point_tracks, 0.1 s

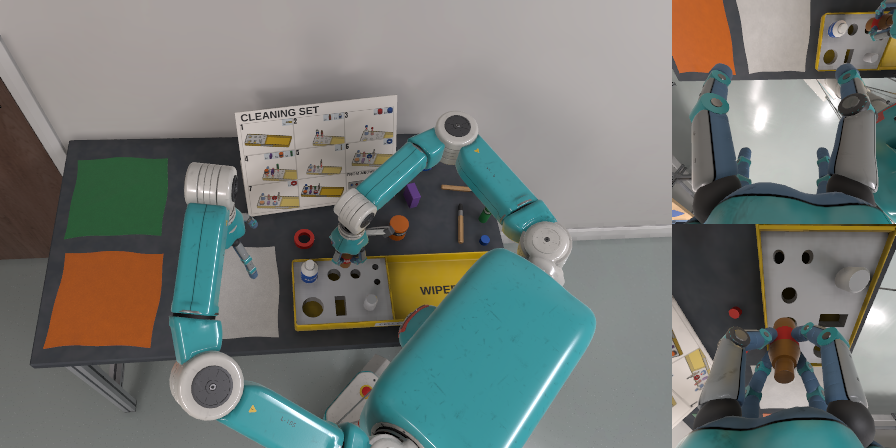R 26 73 1368, -7 48 87, -64 65 -41, 25, tips 0 -19 123, 20 0 122, 0 19 122, -19 0 122. L -205 46 1040, -8 48 87, 66 -63 41, 126, tips 0 73 123, 73 0 123, 0 -73 123, -73 0 123. Base. Camera 2167, 8 -48 -87
0: (350.2, 229.6, 1.264)
1: (351.3, 246.7, 1.378)
2: (339.7, 259.1, 1.359)
3: (0.000, -0.019, 0.123)
4: (0.020, 0.000, 0.122)
5: (0.000, 0.019, 0.122)
6: (-0.019, 0.000, 0.122)
10: (217.1, 215.6, 0.936)
11: (252.3, 222.7, 1.070)
12: (194.0, 274.3, 1.010)
13: (0.000, 0.073, 0.123)
14: (0.073, 0.000, 0.123)
15: (0.000, -0.073, 0.123)
16: (-0.073, 0.000, 0.123)
base: (0.000, 0.000, 0.000)

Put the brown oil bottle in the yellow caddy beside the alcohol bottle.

0: (341.6, 238.7, 1.281)
1: (341.4, 256.8, 1.392)
2: (333.7, 265.0, 1.380)
3: (0.000, -0.002, 0.115)
4: (-0.002, -0.001, 0.109)
5: (0.000, -0.003, 0.111)
6: (0.004, -0.001, 0.109)
10: (217.3, 215.6, 0.935)
11: (252.4, 222.6, 1.070)
12: (194.1, 274.3, 1.010)
